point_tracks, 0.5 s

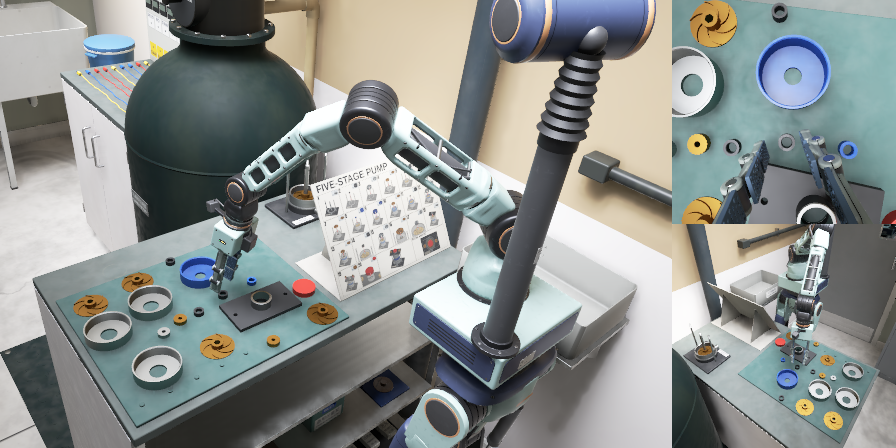R -271 129 1420, -29 74 61, 43 -47 77, 42. Base. Camera 974, 8 -83 -55
0: (231.2, 240.7, 1.347)
1: (214.3, 283.8, 1.396)
2: (229.3, 269.8, 1.444)
base: (0.000, 0.000, 0.000)

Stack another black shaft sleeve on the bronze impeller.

0: (231.8, 247.1, 1.358)
1: (214.8, 289.7, 1.406)
2: (229.7, 275.6, 1.455)
